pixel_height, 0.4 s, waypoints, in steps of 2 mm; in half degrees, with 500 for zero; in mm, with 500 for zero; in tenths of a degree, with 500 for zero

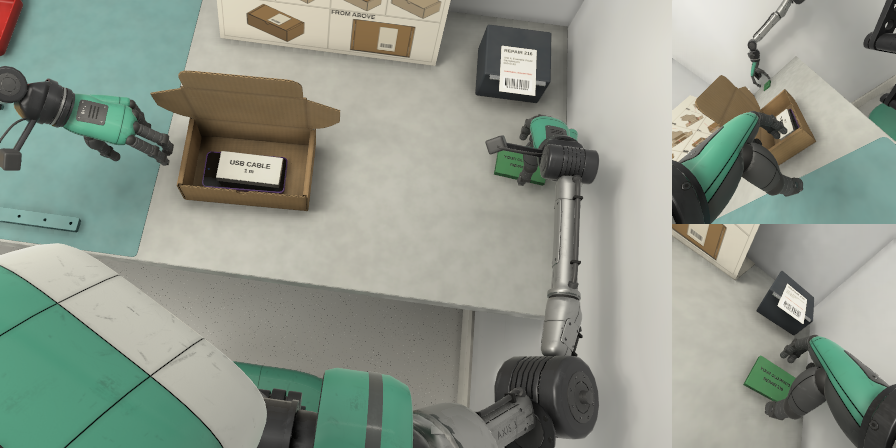R 361 988 490, 0 100 1, 24 -1 97, 72, tips 15 3 125, 24 91 126, 7 91 125, -10 41 66, -21 39 60. L -298 927 455, 21 98 1, -97 21 9, 74, tips 15 -3 125, 23 -91 126, 6 -91 125, -10 -41 66, -22 -39 59. Base. Camera 1829, 2 94 34, 100 -3 0

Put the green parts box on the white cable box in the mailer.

R521162409500500500499t500500500i500500500m500500500r500500500l500500500 L137154451500500500501t500500500i500501500m500500500r500500500l500500500
